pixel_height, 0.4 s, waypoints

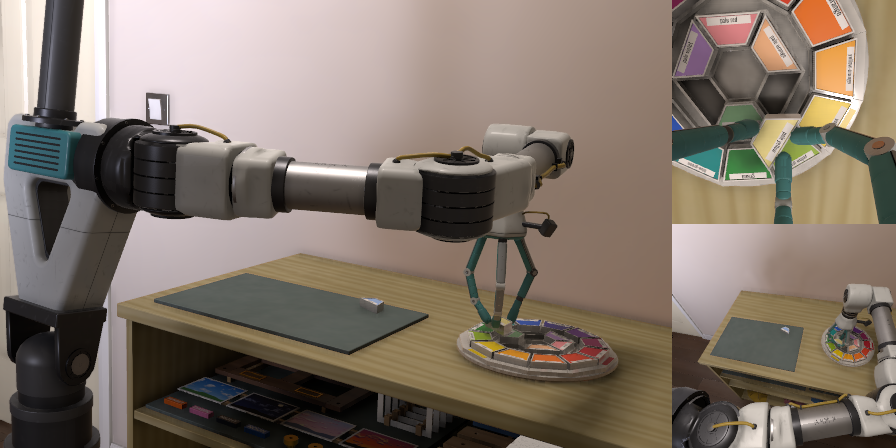R 289 431 1415, 0 100 0, -92 0 -39, 26, tips 0 -31 199, 12 6 200, -12 6 200. Base. Camera 494, 1 19 98, 100 -4 0

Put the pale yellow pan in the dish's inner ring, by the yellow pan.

R512327054499494499485t500504499i499498499m501498499 B500500500
